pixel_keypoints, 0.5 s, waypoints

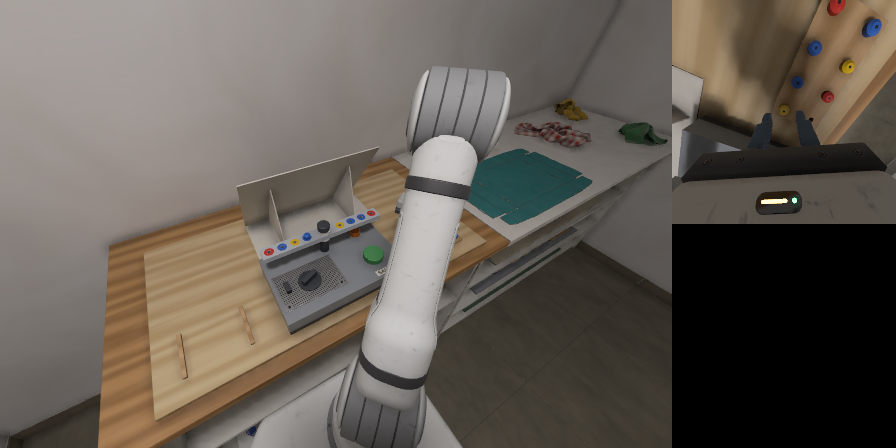R 229 26 828, 0 72 70, 86 35 -36, 34. Base. Camera 660, 0 -73 -69

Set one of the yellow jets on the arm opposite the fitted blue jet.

R579479533567519523576525535
